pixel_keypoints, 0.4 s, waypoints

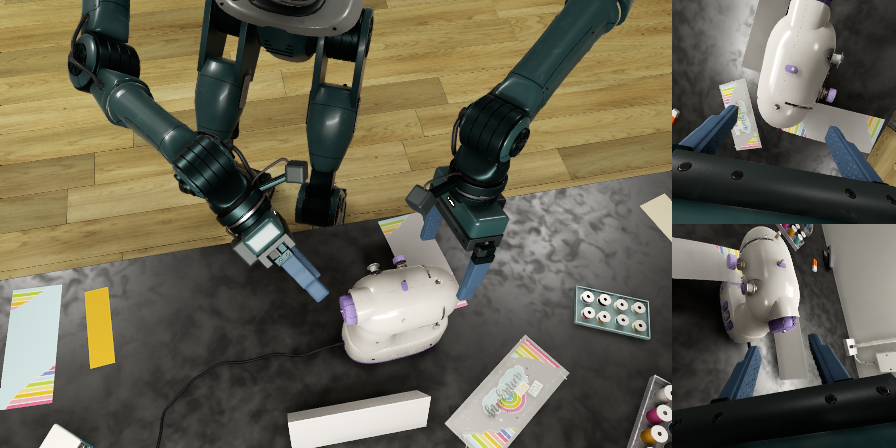R -30 77 760, 63 71 33, 20 26 -95, 57. L 150 49 769, -12 74 66, -31 -66 69, 104. Camera 897, 4 -49 -87

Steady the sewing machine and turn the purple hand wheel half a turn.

R432515514484591512496624513 L623500553583550543618642554
